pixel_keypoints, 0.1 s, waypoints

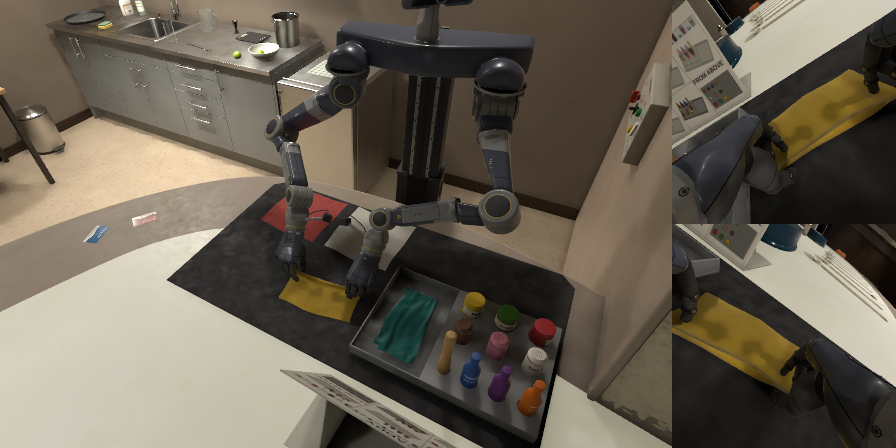R -112 151 1292, 15 77 62, -42 61 -67, 14, tips 15 27 125, 15 68 126, 6 43 74, -10 40 66, -22 39 60. L 52 195 1233, -7 70 71, 45 -61 65, 15, tips 15 -26 124, 15 -67 126, 6 -44 74, -10 -40 66, -22 -39 60. Base. Camera 989, -4 -74 -67

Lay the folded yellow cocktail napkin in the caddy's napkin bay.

R455530500465569498461576505t500506500i500494500m500500500r500500500l501500499 L521560500518594498514603503t500495500i500506500m500500500r500500499l501500500 B500500500
